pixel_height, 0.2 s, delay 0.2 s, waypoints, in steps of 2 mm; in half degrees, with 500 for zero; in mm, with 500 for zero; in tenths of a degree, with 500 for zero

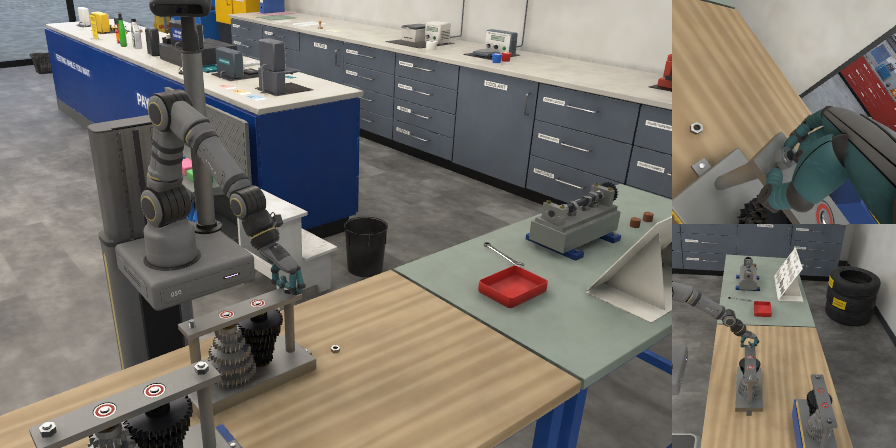R -107 731 1244, -1 100 0, 73 1 -68, 15, tips 14 20 90, 14 59 91, 5 36 62. Base. Camera 1733, 0 41 91, 100 0 0

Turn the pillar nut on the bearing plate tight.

R287290502501462499501t500500500i500500500m501500499 B500499500
